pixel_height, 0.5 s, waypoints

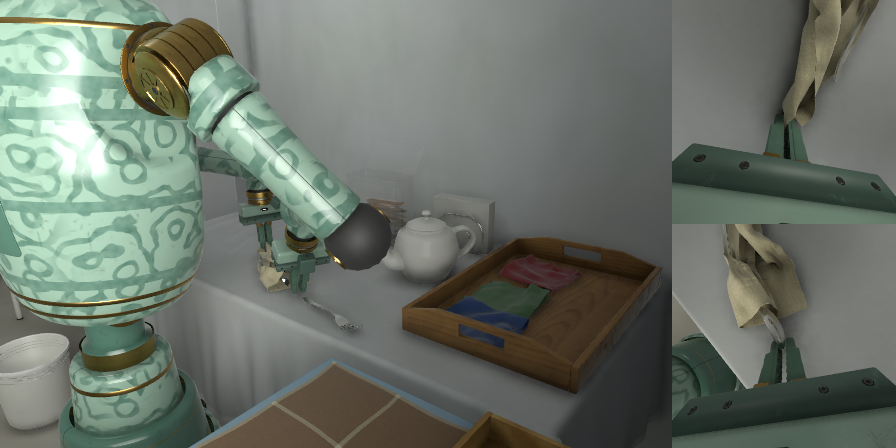R -101 473 1038, -14 92 35, 94 1 35, 7. L -200 478 1286, 3 100 -5, -92 1 -39, 4. Base. Camera 495, -1 31 95, 100 5 0

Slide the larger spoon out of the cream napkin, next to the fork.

R299285023500499500499 L265247016500500500501
